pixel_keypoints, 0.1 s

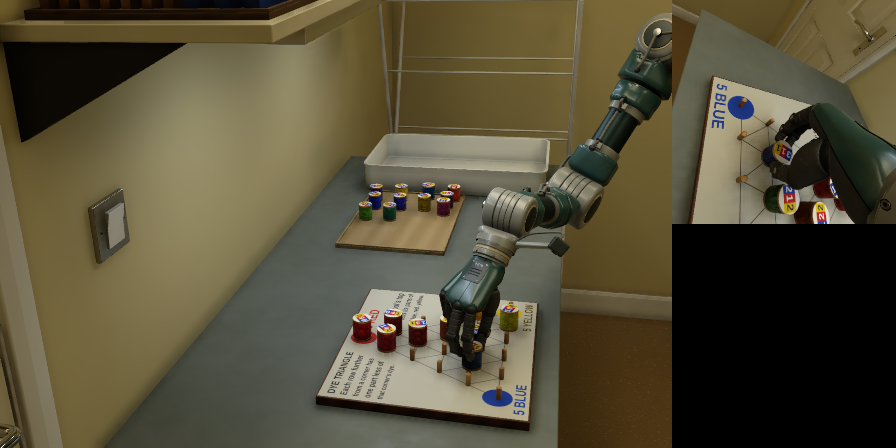R 219 194 1274, 0 94 33, -69 24 -68, 26, tips 14 27 125, 24 68 125, 6 68 125, -10 43 56, -22 42 51. Base. Camera 708, -4 -93 -37

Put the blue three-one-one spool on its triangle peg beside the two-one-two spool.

R640577499646672501626688498t500499500i500501500m500502500r500500500l501500500 B500500500
